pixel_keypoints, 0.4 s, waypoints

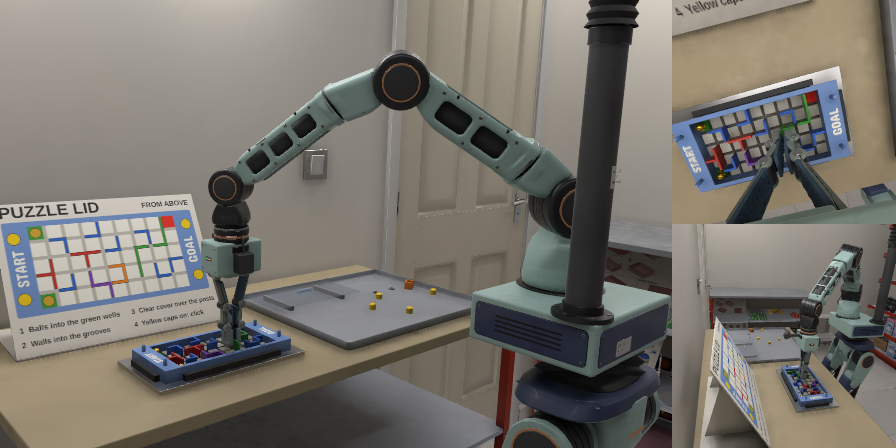R -196 207 1205, -3 98 18, 74 -10 66, 3. Base. Camera 459, 3 -99 -17

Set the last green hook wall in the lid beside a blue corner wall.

R395573500392667502399664499 B500500500
